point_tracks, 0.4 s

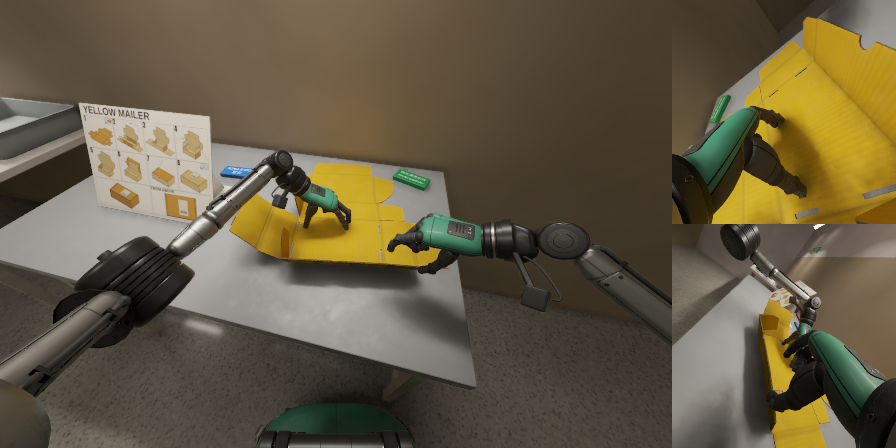R 144 69 452, -37 50 78, -82 -57 -3, 40, tips 15 9 123, 15 84 124, 6 44 74, -10 41 66, -21 39 59. L -29 3 652, 2 68 74, -100 2 2, 96, tips 15 13 123, 24 -106 124, 6 -106 124, -10 -40 66, -21 -39 59. Base. Head 0 38. Camera 1271, 0 -69 -73
0: (453.0, 228.9, 0.357)
1: (418.7, 265.8, 0.452)
2: (394.3, 248.9, 0.451)
3: (0.015, 0.009, 0.123)
4: (0.015, 0.084, 0.124)
5: (0.006, 0.044, 0.074)
6: (-0.010, 0.041, 0.066)
7: (-0.021, 0.039, 0.059)
10: (322.4, 192.0, 0.564)
11: (305.3, 224.4, 0.653)
12: (345.1, 223.7, 0.651)
13: (0.015, 0.013, 0.123)
14: (0.024, -0.106, 0.124)
15: (0.006, -0.106, 0.124)
16: (-0.010, -0.040, 0.066)
17: (-0.021, -0.039, 0.059)
base: (0.000, 0.000, 0.000)
head: (0.001, 0.664)

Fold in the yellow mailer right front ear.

0: (452.3, 229.2, 0.362)
1: (417.8, 265.3, 0.456)
2: (394.9, 249.5, 0.455)
3: (0.016, 0.016, 0.119)
4: (0.015, 0.078, 0.121)
5: (0.006, 0.044, 0.073)
6: (-0.010, 0.040, 0.066)
7: (-0.021, 0.039, 0.060)
10: (323.0, 195.3, 0.573)
11: (305.0, 226.9, 0.660)
12: (344.4, 226.8, 0.660)
13: (0.015, 0.012, 0.123)
14: (0.023, -0.106, 0.124)
15: (0.007, -0.107, 0.126)
